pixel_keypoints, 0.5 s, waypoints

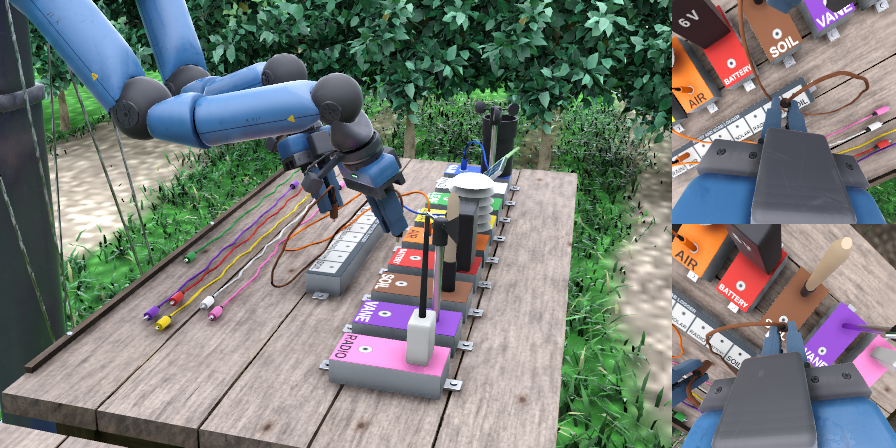R 89 -1 1306, 40 79 47, 53 22 -82, 12. L -10 -35 1402, 34 94 1, -82 30 -49, 12. Base. Camera 582, 1 -94 -34

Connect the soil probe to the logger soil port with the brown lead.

R523468510556545512562550519 L466421512486523501495518499 B500500500
